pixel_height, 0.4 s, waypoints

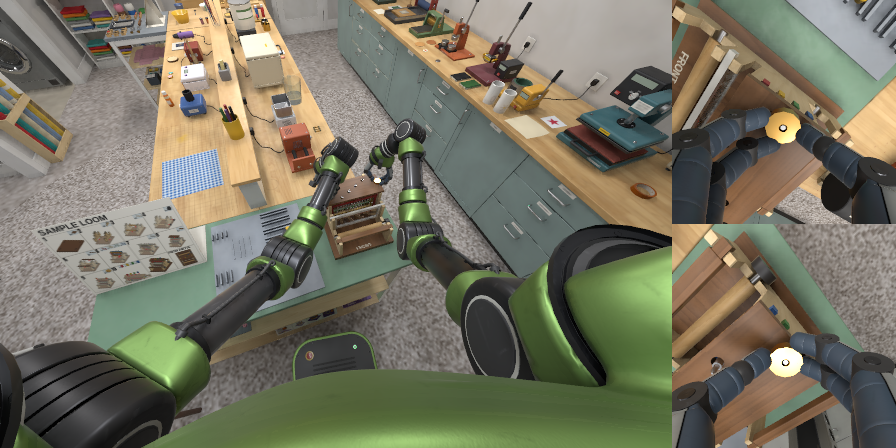R 166 678 620, 1 100 -1, 96 -1 -27, 17, tips 0 -18 144, 12 13 145, -12 18 146. L -35 677 555, 1 100 -1, -77 2 63, 14, tips 0 17 144, 12 -19 146, -12 -9 145. Base. Camera 899, 0 86 52, 100 0 0

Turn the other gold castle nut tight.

R376178222501594501486t500501500i500499499m500499499 L326191224502595500498t500500500i500500500m500500500 B500500500
